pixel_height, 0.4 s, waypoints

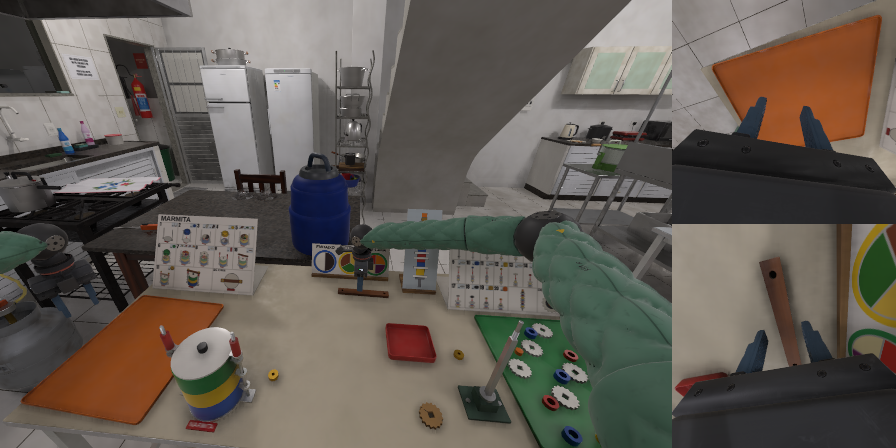R 96 654 771, 0 100 -1, 10 1 99, 48. L -707 527 522, 0 100 0, 59 0 81, 48. Base. Camera 708, 0 46 89, 100 0 0

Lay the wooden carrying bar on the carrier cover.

R358290015500500500500 L080305181 B500500500
